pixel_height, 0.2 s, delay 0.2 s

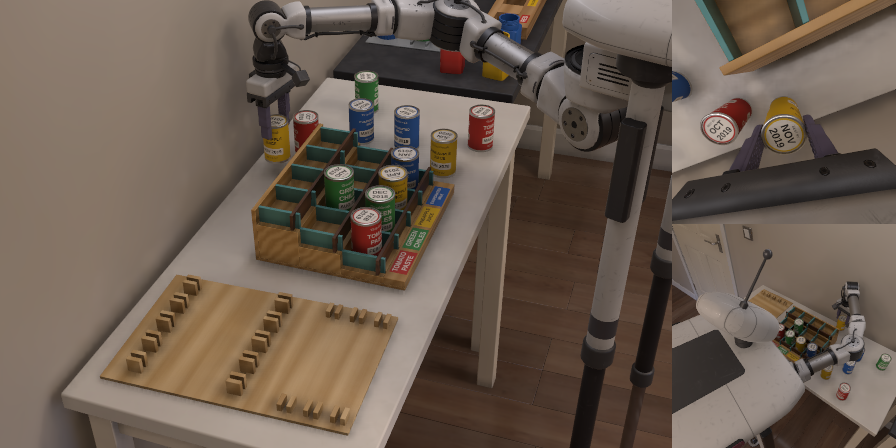R -153 950 1709, 0 100 0, -51 0 -86, 53. Base. Camera 1056, -2 57 82, 100 3 0

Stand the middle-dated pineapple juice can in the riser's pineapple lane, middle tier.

R283092194500508500490 B500500500
